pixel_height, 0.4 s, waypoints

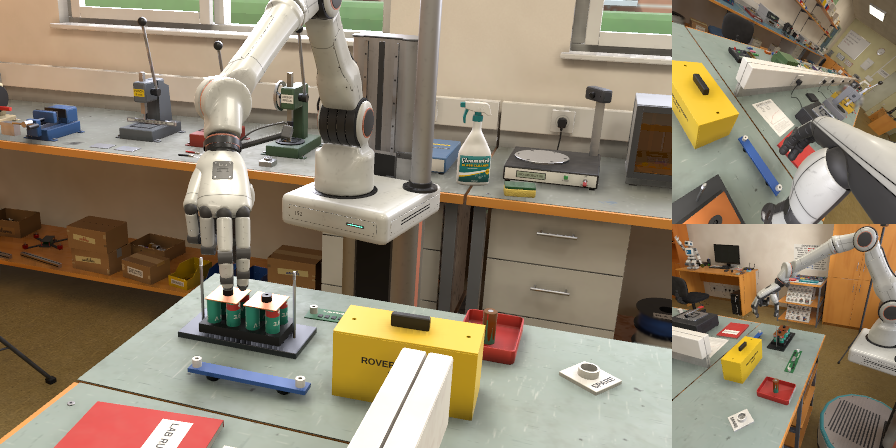R -160 500 1198, 1 100 1, 8 1 -100, 88, tips 21 14 177, 34 122 178, 9 124 178, -14 57 94, -30 56 84. Base. Camera 686, 1 33 94, 100 -2 0

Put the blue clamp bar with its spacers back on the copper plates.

R243280182498531501468t500515500i500480500m500480500r500500500l500500500 B500500500
